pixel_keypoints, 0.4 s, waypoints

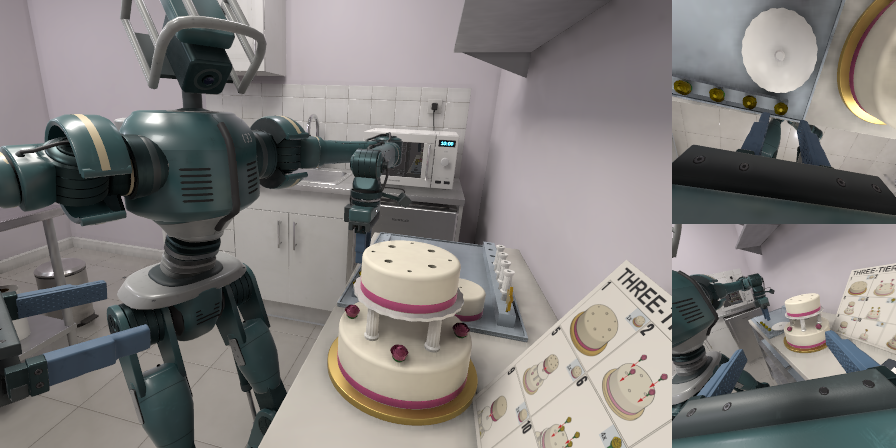R -218 87 359, 68 -11 72, 72 23 -65, 110. L 62 70 854, -3 95 30, -30 28 -91, 40. Base. Camera 438, 4 -95 -30

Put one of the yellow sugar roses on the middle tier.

R117700500 L524516534 B500500500
